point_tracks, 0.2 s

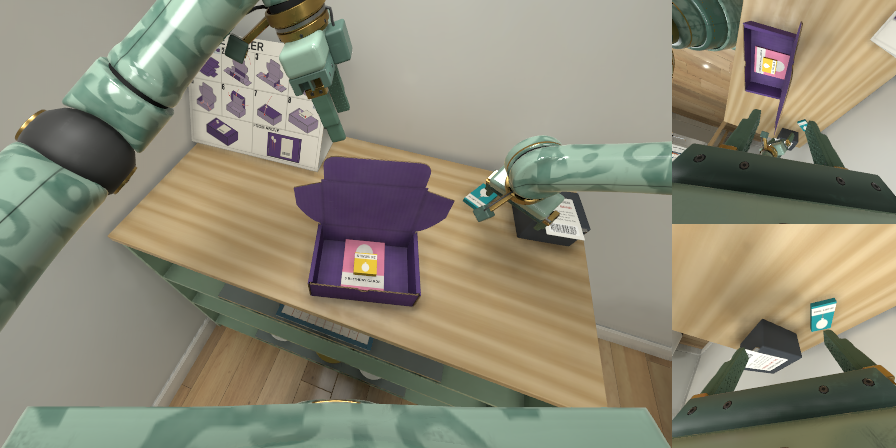R 380 -36 616, 39 23 89, -63 -65 43, 105. L 5 -157 427, 34 58 74, 11 -80 59, 63. Base. Head 0 55. Camera 1400, 0 -57 -82
0: (524.9, 187.0, 0.509)
1: (541.2, 225.2, 0.589)
2: (488.3, 188.6, 0.643)
10: (303.7, 28.5, 0.338)
11: (340.7, 100.7, 0.451)
12: (335.1, 133.9, 0.402)
base: (0.000, 0.000, 0.000)
head: (0.002, 0.961)

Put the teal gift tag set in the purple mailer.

0: (519.1, 180.7, 0.524)
1: (528.0, 213.5, 0.611)
2: (491.1, 188.0, 0.651)
10: (303.7, 28.4, 0.338)
11: (340.7, 100.6, 0.451)
12: (335.0, 133.8, 0.402)
base: (0.000, 0.000, 0.001)
